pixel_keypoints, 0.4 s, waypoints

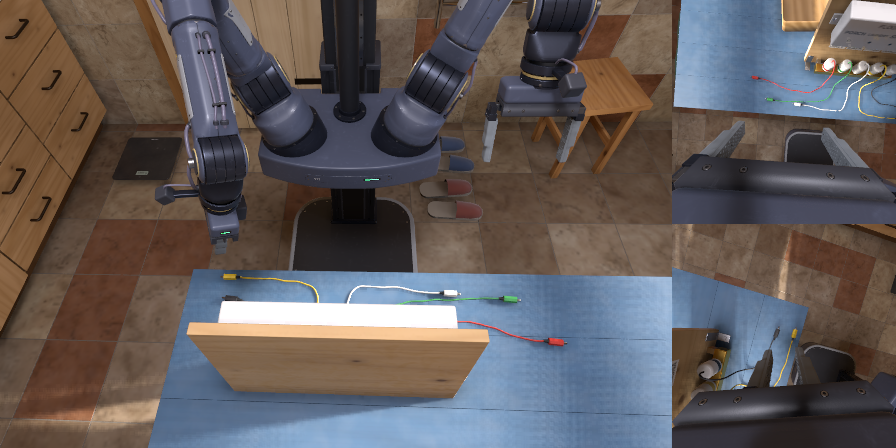R -225 30 862, -22 57 79, -31 -81 50, 31. L 310 -116 740, 3 80 60, -100 -1 7, 110. Base. Camera 1707, -5 -57 -82

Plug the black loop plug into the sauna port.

R402561645392612633399581632 L713294513656401509735401508 B500500500
